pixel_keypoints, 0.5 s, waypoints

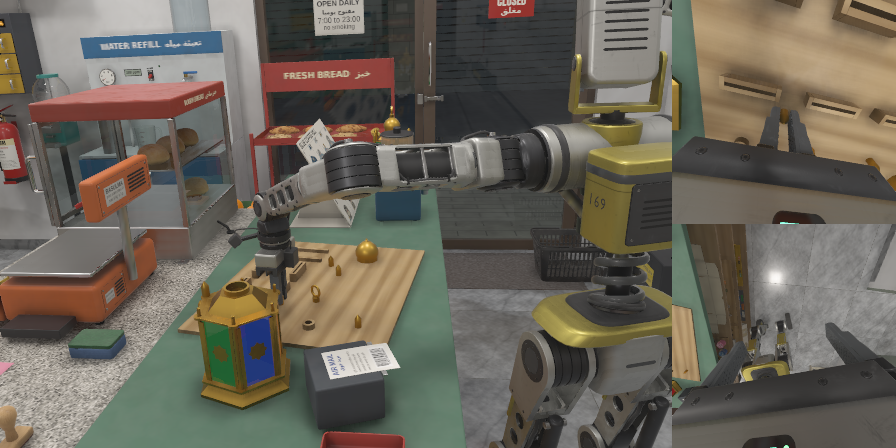R 660 -345 1398, 5 94 34, 98 -11 16, 110. L -122 157 1224, 5 94 35, 29 -34 89, 13. Base. Camera 603, -5 -94 -34

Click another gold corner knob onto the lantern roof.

R769215500 L399461346406549348404555355 B500500500
